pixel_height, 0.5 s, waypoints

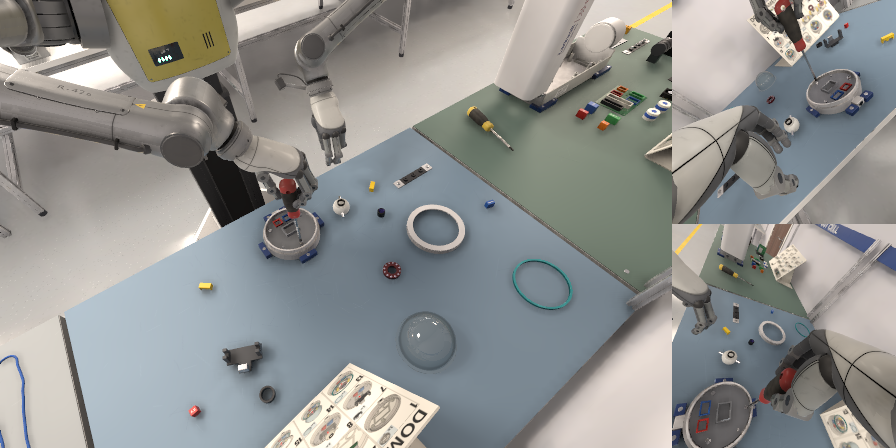R -111 495 437, 1 100 1, 100 -1 0, 26, tips 15 28 134, 25 69 135, 7 71 135, -11 65 132. L -48 611 675, 0 100 0, -40 0 92, 42, tips 14 -22 134, 26 -80 135, 7 -80 135, -11 -44 71. Base. Camera 705, -3 81 59, 100 4 0

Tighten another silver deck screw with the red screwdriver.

R289194205500500500485t493518494i498489497m500494498 L326152094500500500499t500500500i500500500m500500500r500500500 B500500500
